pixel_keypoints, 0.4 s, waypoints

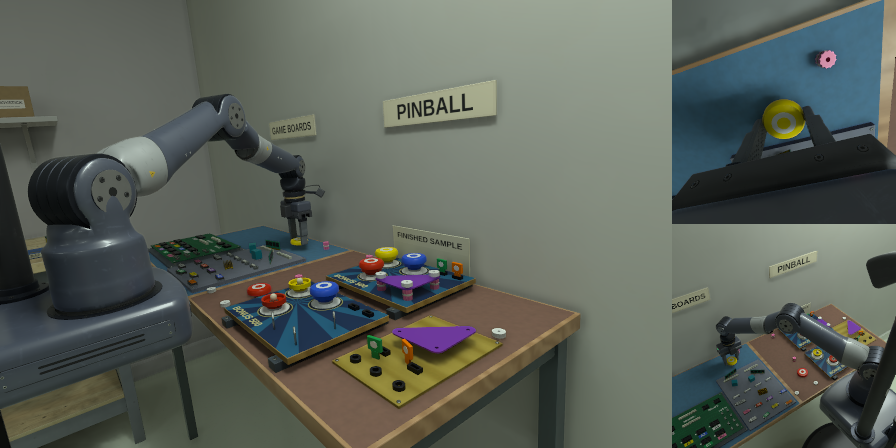R -115 47 1257, 8 97 21, 58 12 -80, 53. Base. Camera 312, -9 -97 -21

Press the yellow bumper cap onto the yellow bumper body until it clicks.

R456443435456500434466505438 B500500500
